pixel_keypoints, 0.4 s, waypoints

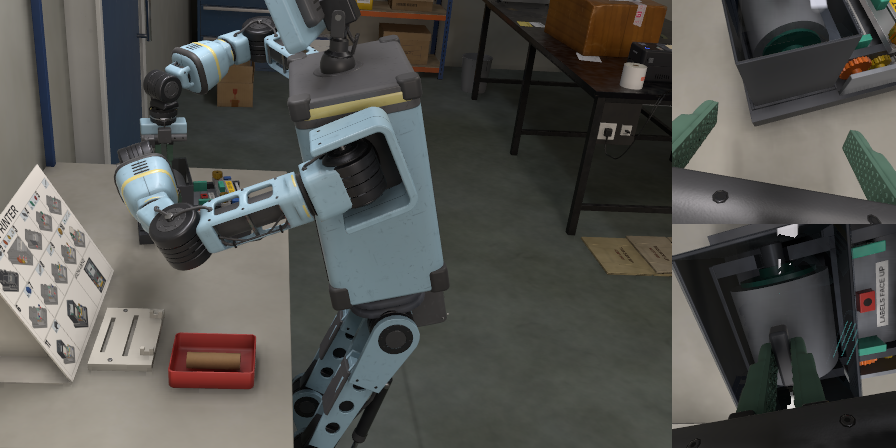R -436 -148 2046, -7 89 44, 96 -5 27, 13. L -429 -61 1898, -5 36 93, 96 27 -5, 110. Base. Camera 959, 7 -90 -44

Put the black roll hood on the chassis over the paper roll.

R328346500318413499339412502 L310429500 B500500500
